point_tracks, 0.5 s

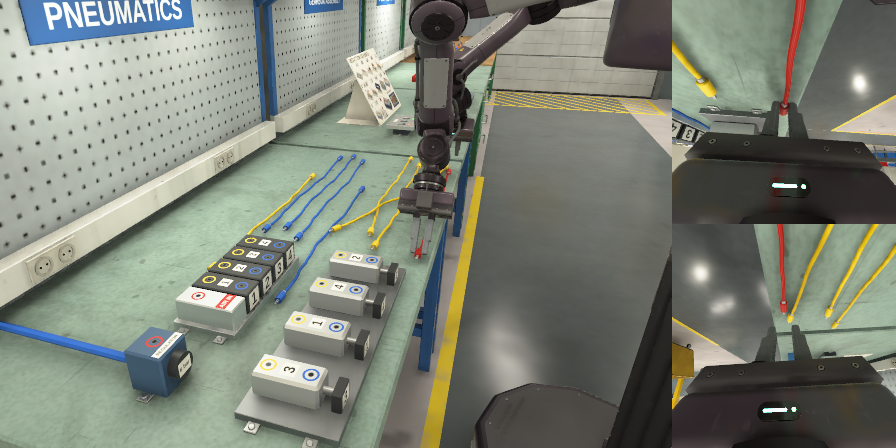R 338 -216 1419, 16 48 86, -96 -11 24, 22. L 174 50 1007, -18 97 -14, 95 13 -28, 12. Base. Camera 510, 0 -90 -43
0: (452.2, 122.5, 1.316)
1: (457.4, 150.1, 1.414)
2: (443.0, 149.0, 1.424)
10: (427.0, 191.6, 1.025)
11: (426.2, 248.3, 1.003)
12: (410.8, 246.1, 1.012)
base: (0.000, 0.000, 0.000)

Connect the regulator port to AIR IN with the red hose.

0: (452.1, 122.6, 1.315)
1: (457.4, 150.2, 1.414)
2: (442.9, 149.1, 1.424)
10: (424.6, 197.5, 0.997)
11: (420.8, 255.5, 0.977)
12: (410.8, 254.0, 0.982)
